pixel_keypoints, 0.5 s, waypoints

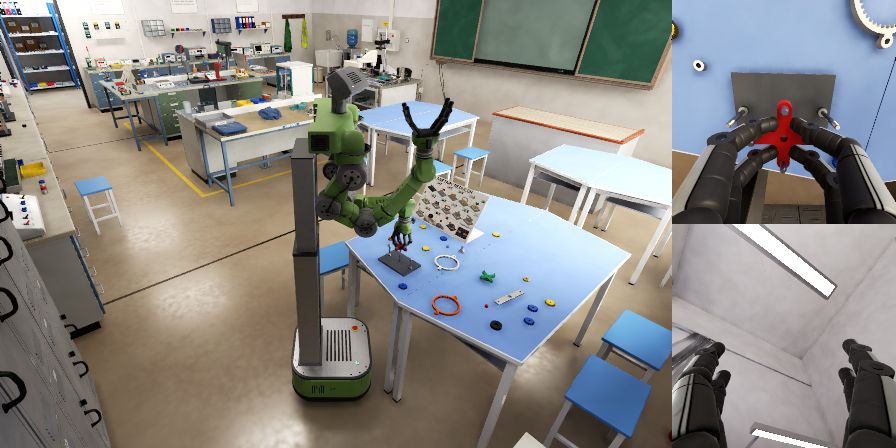R 307 -397 1257, -8 -81 -58, -99 12 -3, 126, tips 18 -74 147, 18 74 147, -18 74 147, -18 -74 147. L 343 115 1977, -1 87 49, 63 39 -67, 10, tips 18 13 145, 18 -13 145, -18 -13 145, -18 13 145. Base. Camera 1233, 0 -86 -51

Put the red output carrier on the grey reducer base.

R588373500t500500500i500500500m500500500r500500500 L566505504565535506562533501t500486493i500521490m500521490r500479490 B500500500
